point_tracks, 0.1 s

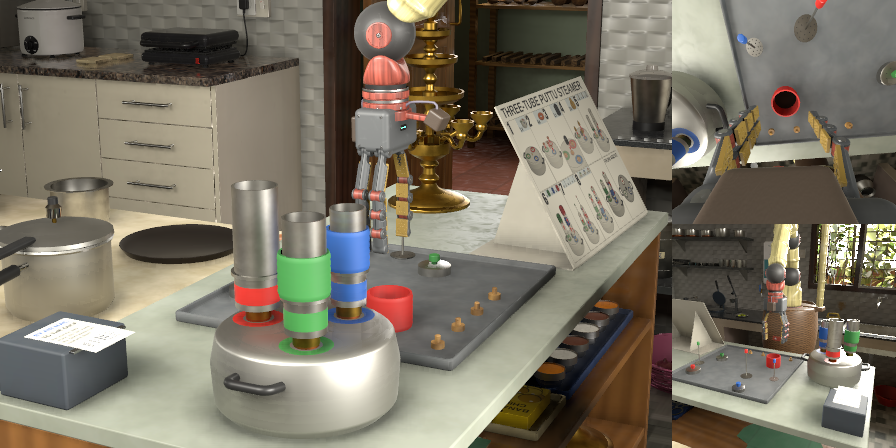R 73 11 1573, 3 97 25, 51 -23 83, 80. Base. Camera 571, -1 -96 -26
0: (385.7, 146.8, 1.543)
1: (369.8, 239.5, 1.532)
2: (403.3, 222.7, 1.614)
base: (0.000, 0.000, 0.000)

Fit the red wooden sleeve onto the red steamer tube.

0: (386.8, 172.7, 1.555)
1: (370.7, 264.8, 1.545)
2: (403.7, 246.6, 1.627)
